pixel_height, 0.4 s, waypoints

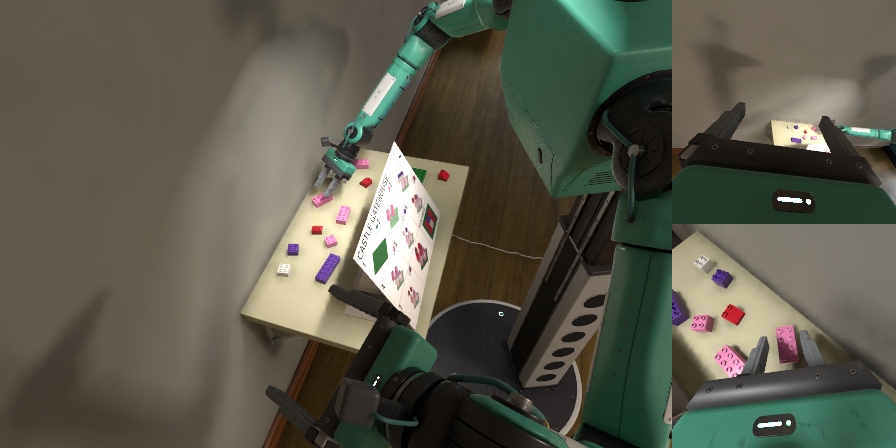R -129 1009 1045, -60 71 -38, -53 0 85, 47. L -62 429 213, -70 34 63, 55 -30 78, 110. Base. Camera 1065, -6 75 66, 100 8 0

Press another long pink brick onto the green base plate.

R321196022 L311343636500500500500 B500500500
